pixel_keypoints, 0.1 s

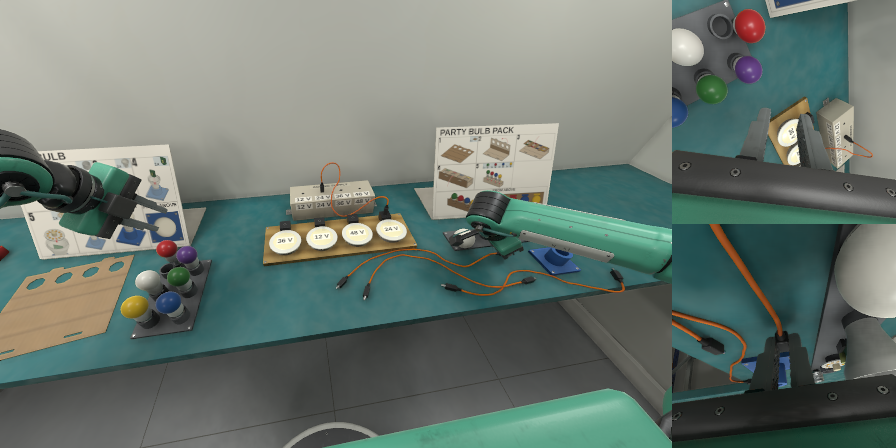R 464 74 667, 61 49 62, -19 -68 71, 11. L -365 -13 485, 16 26 95, 31 -93 20, 28. Base. Camera 539, 0 -74 -68

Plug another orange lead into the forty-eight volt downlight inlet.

R659494463667531480663522467 L251456500324473500313506500 B500500500
